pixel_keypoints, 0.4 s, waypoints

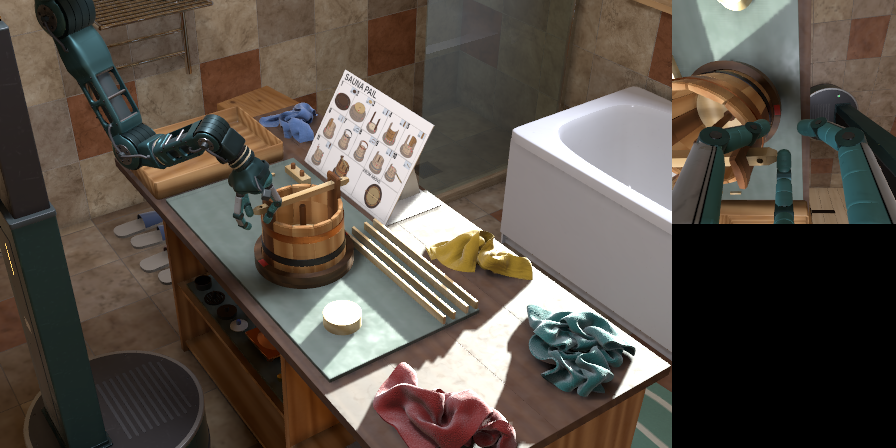R -190 -15 2043, 4 79 61, -100 1 5, 38, tips 0 -27 152, 23 13 152, -24 14 152. Base. Camera 2184, -1 -83 -56

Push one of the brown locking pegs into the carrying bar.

R404428496421491496399491496t500504500i496498500m503498500 B500500500
